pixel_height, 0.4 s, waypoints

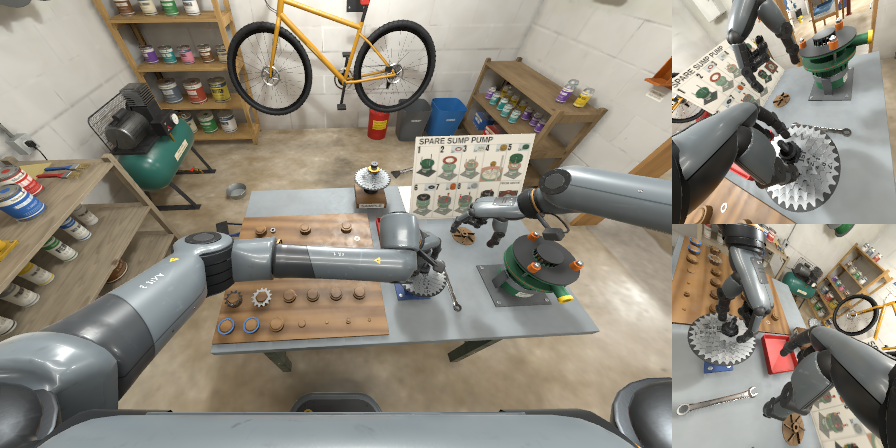R 357 498 377, 1 100 0, -80 1 61, 50, tips 16 1 124, 28 91 125, 6 44 75, -13 40 66. L 231 559 323, 12 98 -13, -70 -1 -71, 26, tips 15 -18 123, 26 -77 125, 6 -45 64, -14 -43 57. Base. Head 0 50. Camera 706, 0 77 64, 100 0 0

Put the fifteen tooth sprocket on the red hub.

R472233208500500500499t500501500i500500500m500500500r500500500 L422263147500500500503t502507500i501496500m500502508r500503507 B500500500 E500500
